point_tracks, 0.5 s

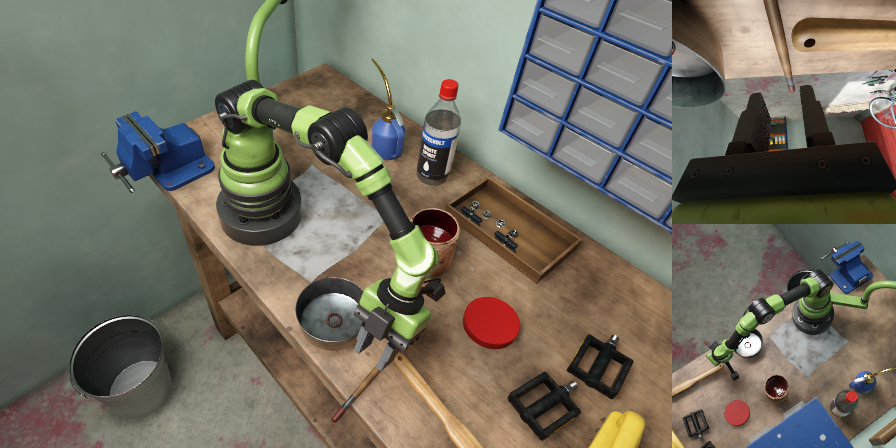R 62 198 782, -29 84 46, 76 50 -43, 33. Camera 795, 0 -67 -74
0: (402.0, 289.6, 0.728)
1: (361.6, 339.5, 0.794)
2: (388.2, 359.8, 0.771)

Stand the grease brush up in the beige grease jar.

0: (395.0, 310.1, 0.749)
1: (355.9, 358.1, 0.812)
2: (381.8, 378.3, 0.790)
